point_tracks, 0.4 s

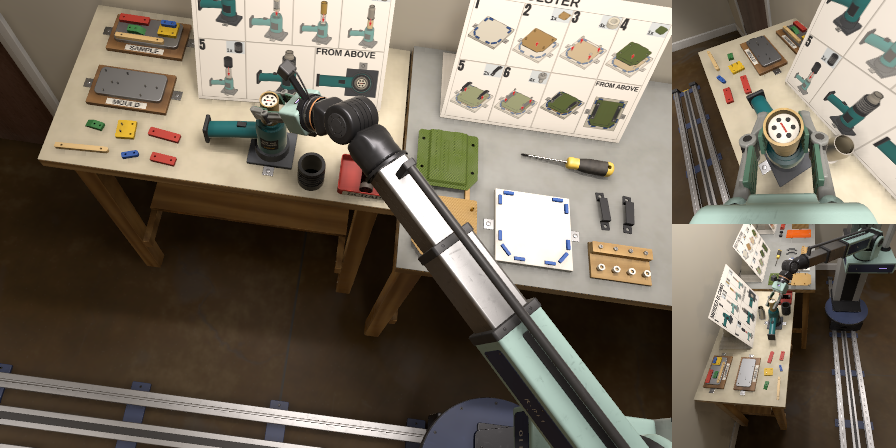R -137 -234 1071, -72 -25 65, 58 -73 36, 35. Base. Camera 1860, 7 -39 -92
0: (306.9, 111.5, 0.993)
1: (256.3, 113.3, 1.061)
2: (273.8, 95.2, 1.080)
base: (0.000, 0.000, 0.000)

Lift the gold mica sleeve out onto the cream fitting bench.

0: (307.1, 106.1, 0.977)
1: (261.4, 102.5, 1.051)
2: (268.1, 95.6, 1.059)
